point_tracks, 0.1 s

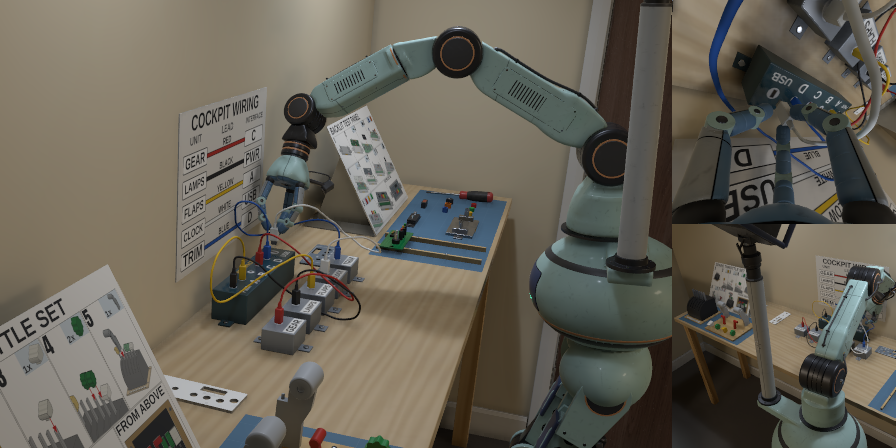R -125 3 1775, -24 95 -19, -15 -23 -96, 22, tips 0 -23 147, 15 8 148, -15 8 148. Base. Camera 636, 7 -96 -29
0: (289.4, 170.7, 1.799)
1: (277.5, 226.7, 1.796)
2: (273.2, 222.1, 1.755)
3: (0.000, -0.023, 0.147)
4: (0.015, 0.008, 0.148)
5: (-0.015, 0.008, 0.148)
base: (0.000, 0.000, 0.000)

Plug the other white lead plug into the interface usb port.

0: (290.1, 173.3, 1.802)
1: (277.4, 228.5, 1.792)
2: (274.7, 225.6, 1.765)
4: (0.010, 0.007, 0.146)
5: (-0.009, 0.006, 0.146)
